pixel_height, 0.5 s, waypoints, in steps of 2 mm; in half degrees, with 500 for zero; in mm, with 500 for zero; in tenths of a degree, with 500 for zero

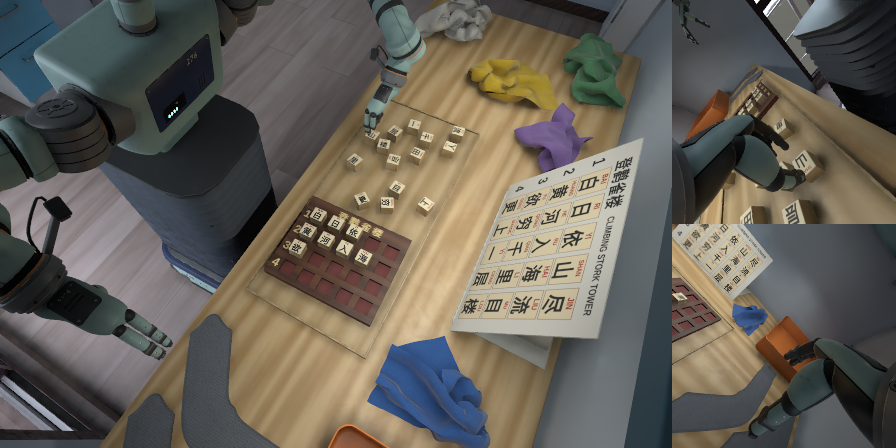R -264 496 126, 0 100 0, 87 0 -48, 81, tips 13 -10 103, 18 89 104, 3 90 105. L 92 752 708, 0 100 0, 53 0 85, 20, tips 13 -17 104, 13 -62 105, 5 -36 62. Base. Camera 1580, -1 87 48, 100 1 0

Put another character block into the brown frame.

R132325542t500500500i500500500m500500500 L372133399500500500503t500502500i500498500m500500499 B500500500
